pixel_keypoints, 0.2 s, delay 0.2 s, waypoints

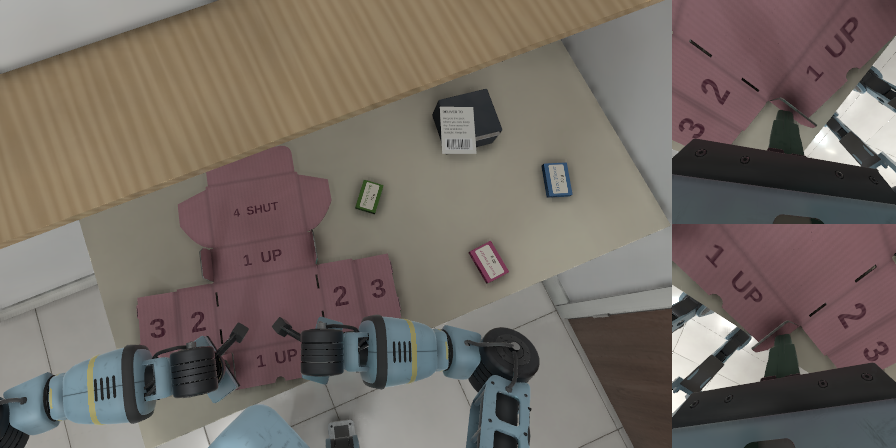R -26 252 973, -2 22 97, 27 -94 22, 0. L -227 286 962, -1 25 97, 59 79 -20, 0. Base. Camera 1069, 1 -24 -97

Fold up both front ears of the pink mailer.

R471686537473694532472674533 L393706542405712536404693538
